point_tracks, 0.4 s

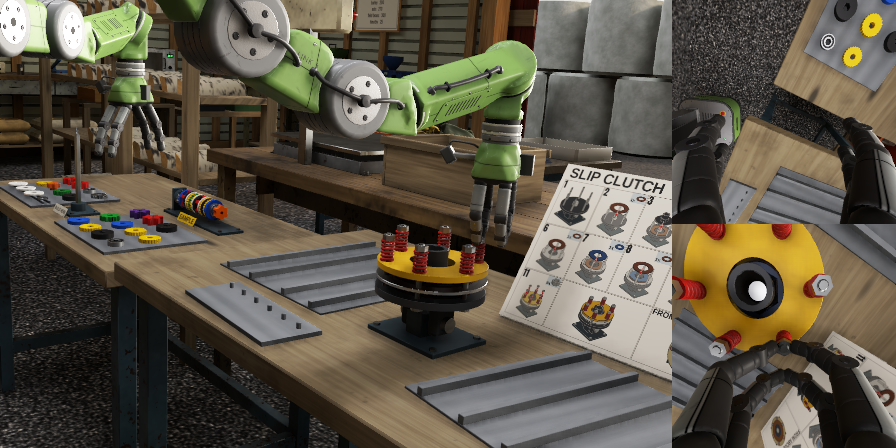R 241 20 1161, -6 97 23, 37 -19 91, 10, tips 19 -12 146, 18 13 146, -18 4 145, -18 -5 145. L -438 -164 1588, -5 97 22, 46 -18 87, 126, tips 19 74 147, 18 -74 147, -18 -74 146, -18 74 147. Base. Camera 1250, 6 -97 -22
0: (497.3, 159.9, 1.134)
1: (487.6, 238.1, 1.147)
2: (491.0, 234.1, 1.175)
3: (0.019, -0.012, 0.146)
4: (0.018, 0.013, 0.146)
5: (-0.018, 0.004, 0.145)
6: (-0.018, -0.005, 0.145)
10: (129.5, 89.4, 1.561)
11: (153.1, 143.5, 1.651)
12: (104.9, 149.4, 1.524)
13: (0.019, 0.074, 0.147)
14: (0.018, -0.074, 0.147)
15: (-0.018, -0.074, 0.146)
16: (-0.018, 0.074, 0.147)
base: (0.000, 0.000, 0.000)

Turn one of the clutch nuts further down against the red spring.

0: (492.6, 160.2, 1.126)
1: (479.2, 237.3, 1.148)
2: (489.7, 236.6, 1.157)
3: (0.019, 0.019, 0.126)
4: (0.018, -0.030, 0.115)
5: (-0.018, -0.036, 0.112)
6: (-0.018, 0.035, 0.112)
10: (129.5, 89.5, 1.561)
11: (153.1, 143.6, 1.651)
12: (105.0, 149.4, 1.524)
13: (0.018, 0.073, 0.148)
14: (0.018, -0.073, 0.147)
15: (-0.018, -0.075, 0.146)
16: (-0.018, 0.075, 0.146)
